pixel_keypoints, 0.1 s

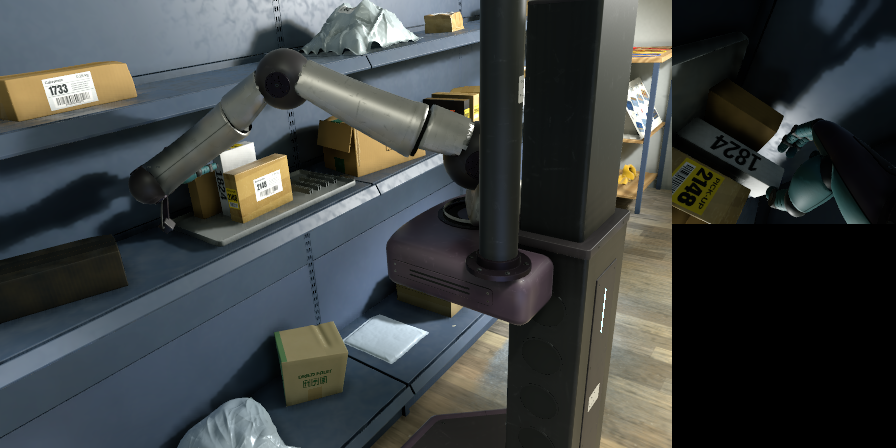R -312 -139 1235, 66 -27 70, -75 -18 63, 47, tips 15 16 124, 23 78 125, 6 78 125, -10 40 66, -21 40 60. Base. Camera 1258, -10 -92 -39

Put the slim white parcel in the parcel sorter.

R337422520389409517370404520t500500500m500500500r500500501l500500500
